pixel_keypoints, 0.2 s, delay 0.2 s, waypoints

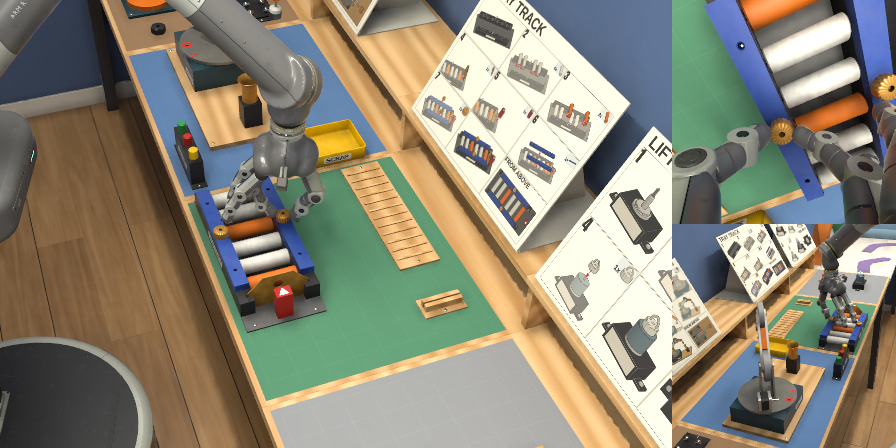R -97 -28 1728, -9 73 68, -99 -12 0, 20, tips 0 -25 176, 30 95 177, 0 19 178, -30 94 176. Base. Camera 1238, 1 -73 -68

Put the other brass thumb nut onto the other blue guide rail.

R450398499460476500434473499t500497500i500500500m500502500r500500500 B500500500
